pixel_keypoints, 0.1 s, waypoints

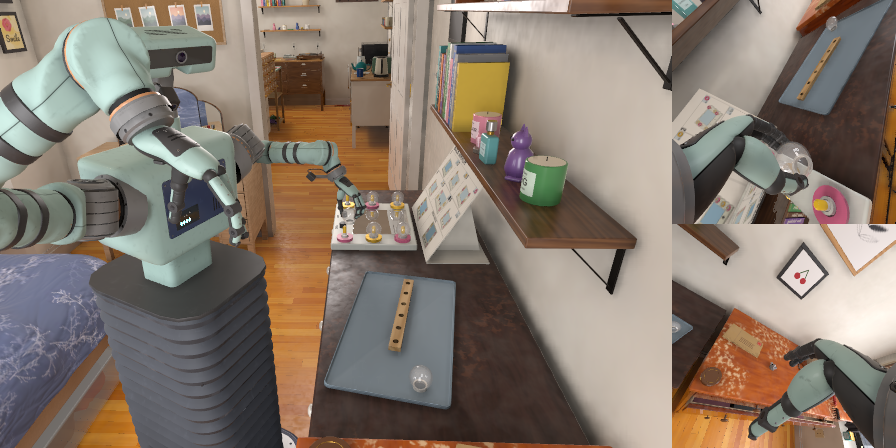R -150 0 514, 2 90 44, 88 19 -44, 81, tips 13 -10 103, 18 89 104, 3 90 105. L 43 -34 1399, 3 90 43, -84 -21 51, 41, tips 13 -12 105, 18 -66 105, 3 -65 105. Base. Camera 713, -2 -90 -43

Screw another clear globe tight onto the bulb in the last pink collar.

R353342500338486500404512500 L508425525501476522514480528t501489499i500507499m500505499 B500500500
